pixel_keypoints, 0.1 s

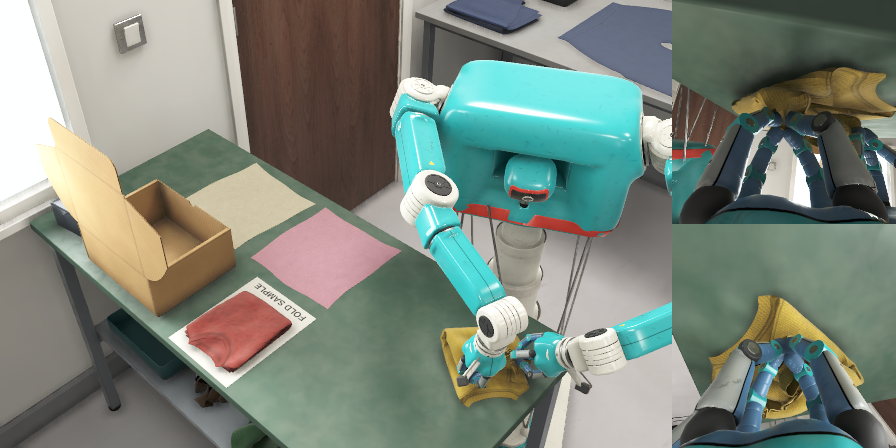R 274 304 1511, -10 63 77, -11 -78 62, 0, tips 0 -5 122, 5 0 123, 0 9 118, -7 0 123. L 374 269 1542, -48 19 86, -2 97 -23, 2, tips 0 9 123, 10 0 123, 0 -7 122, -9 0 118. Base. Camera 1257, -3 -76 -64

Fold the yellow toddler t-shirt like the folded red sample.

R651680500t500498496i496500493m500499499r506500493 L725692500682701500682689499t500499496i492500492m500504494r501500499 B500500500
